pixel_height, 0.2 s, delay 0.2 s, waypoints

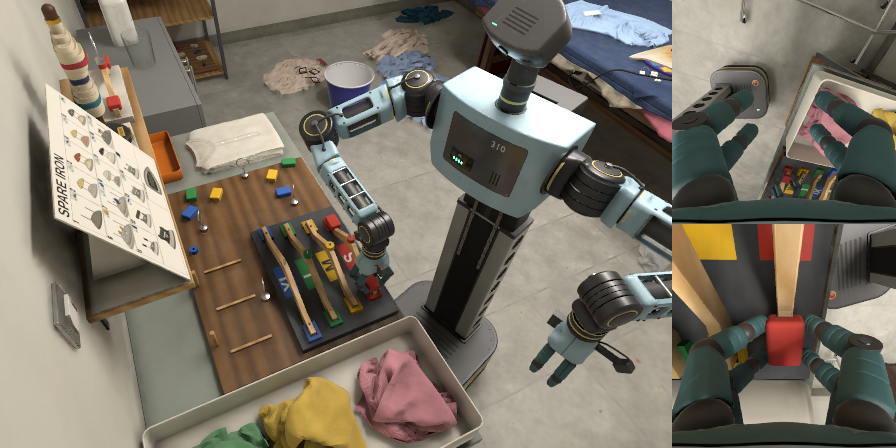R 111 1015 694, 1 100 0, 90 -1 44, 27, tips 18 -21 130, 19 23 131, -19 22 131, -19 -21 130. L 427 799 367, 0 100 0, -74 0 -67, 54, tips 18 35 131, 19 -35 131, -19 -34 131, -19 35 131. Base. Camera 1091, 1 75 66, 100 -2 0

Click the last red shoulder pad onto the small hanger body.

R369284060500500500486t500526488i500461479m500462478r500537479 L553360292500501501501i500498500m500500500r500500499 B500500500
